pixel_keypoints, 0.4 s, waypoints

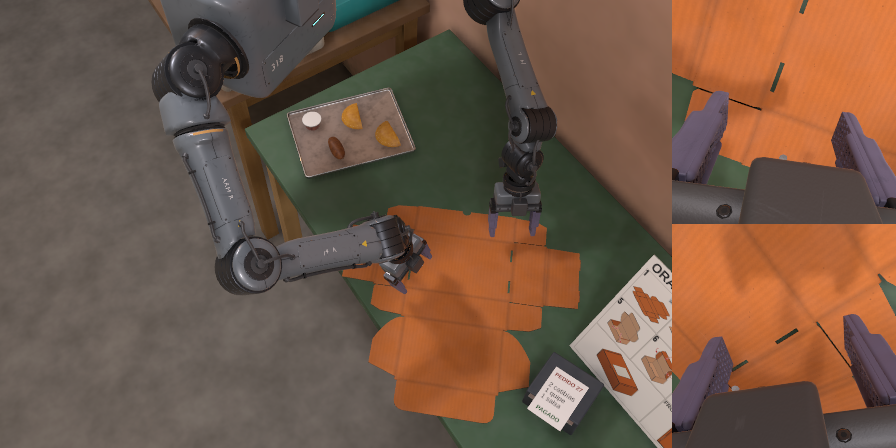R 174 106 1729, 33 40 85, -59 79 -15, 87. L 408 12 1769, 5 75 66, -100 2 4, 81. Base. Camera 1618, -7 -53 -85

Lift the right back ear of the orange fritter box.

R562556525580574521571594527 L676464525664523523679522524 B500500500
